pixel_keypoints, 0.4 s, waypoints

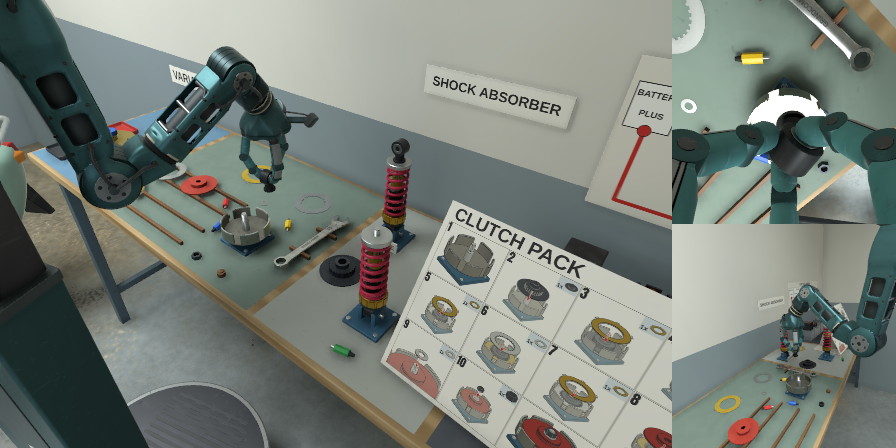R -138 -107 924, 0 80 60, -51 52 -68, 15, tips 0 -12 150, 16 9 152, -15 8 152. Base. Camera 1442, 0 -80 -60

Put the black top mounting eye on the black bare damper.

R445354449453435446446440458t500510495i482491490m519490489 B500500500
